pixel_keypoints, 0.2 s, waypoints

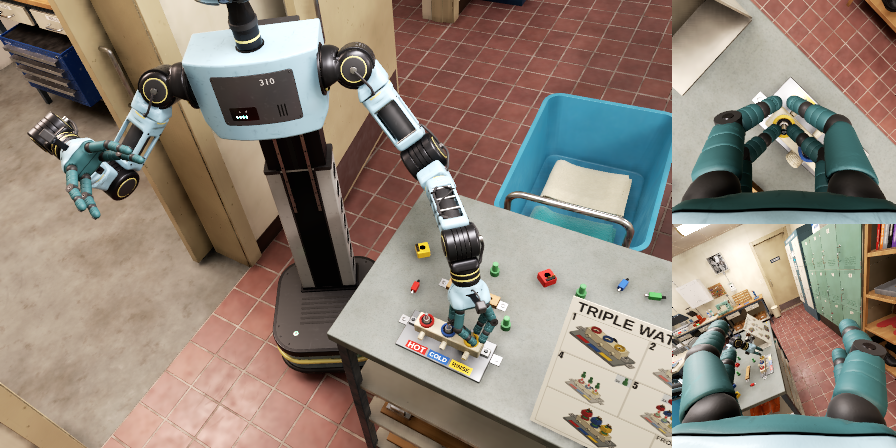R -424 -80 1054, 74 48 -47, -60 80 -11, 112, tips 19 -66 131, 19 66 131, -19 66 131, -19 -66 131. L 300 238 1216, 22 91 36, -97 24 -2, 3, tips 19 10 131, 19 -10 131, -19 -10 131, -19 10 131. Base. Camera 2080, -15 -65 -75

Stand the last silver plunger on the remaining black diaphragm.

R242395500 L629594505629667505643663505t500500500i500500500m500505498r500496499 B500500500
